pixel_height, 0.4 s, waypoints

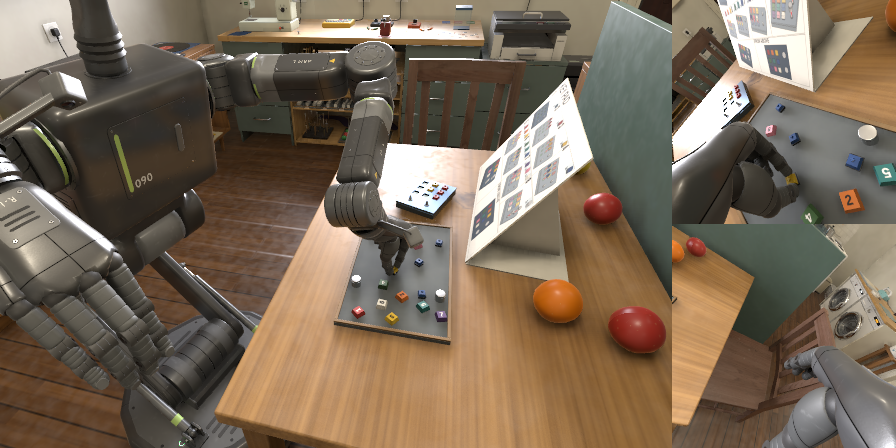R -209 271 227, 0 100 0, 87 0 -50, 96, tips 15 -12 123, 21 106 124, 4 106 125, -13 107 122, -28 104 102. L 95 534 574, 0 100 0, -66 1 -75, 2, tips 15 -34 125, 16 -57 126, 7 -44 74, -10 -40 66, -21 -39 60. Camera 560, -2 60 80, 100 4 0

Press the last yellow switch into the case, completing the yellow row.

R111323289 L393262032500500500498t500498499i501503500m500500498r500499498l500499498
